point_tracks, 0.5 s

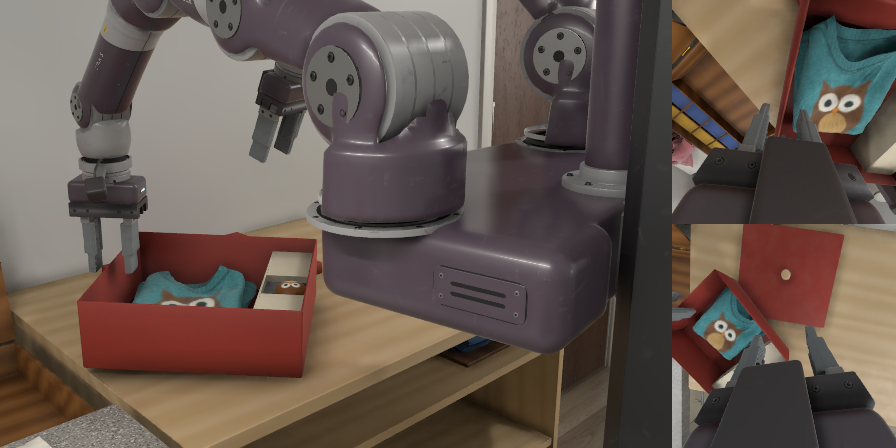R -102 -120 1176, -31 84 45, 49 -26 83, 59. L -316 54 1056, -2 95 31, 100 4 -4, 40. Base. Camera 456, -2 -96 -28
0: (292.4, 76.8, 1.123)
1: (256.4, 151.6, 1.143)
2: (284.3, 142.7, 1.210)
10: (106.1, 179.1, 1.018)
11: (133.2, 261.8, 1.055)
12: (91.6, 260.2, 1.057)
base: (0.000, 0.000, 0.000)

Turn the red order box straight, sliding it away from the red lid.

10: (106.9, 194.0, 1.024)
11: (133.6, 275.6, 1.061)
12: (92.1, 273.8, 1.063)
